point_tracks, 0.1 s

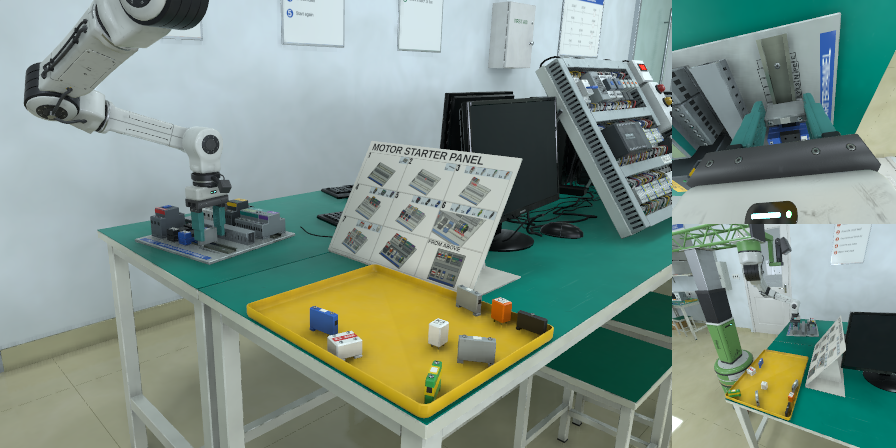R -316 22 1329, 0 96 26, -60 21 -77, 53. Base. Camera 418, 0 -96 -26
0: (205.4, 184.7, 1.297)
1: (219.8, 228.8, 1.357)
2: (196.9, 235.4, 1.301)
base: (0.000, 0.000, 0.000)

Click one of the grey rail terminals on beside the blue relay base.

0: (205.4, 184.8, 1.298)
1: (222.2, 228.3, 1.363)
2: (194.3, 236.1, 1.296)
